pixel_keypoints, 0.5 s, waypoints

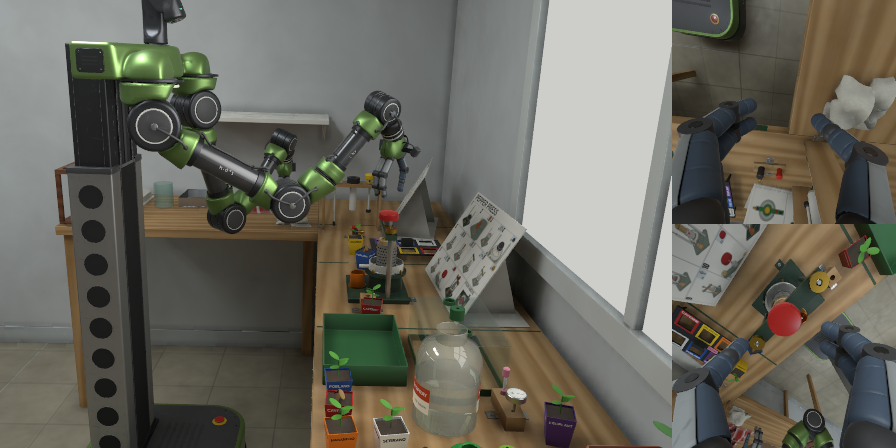R 153 -99 1650, -6 96 27, -63 17 -76, 80, tips 0 -49 146, 12 48 147, -12 48 146. L -194 -99 2220, -3 96 27, -5 -27 96, 60, tips 0 39 145, 12 -38 147, -12 -38 146. Base. Camera 1451, 3 -96 -27

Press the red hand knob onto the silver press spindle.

done
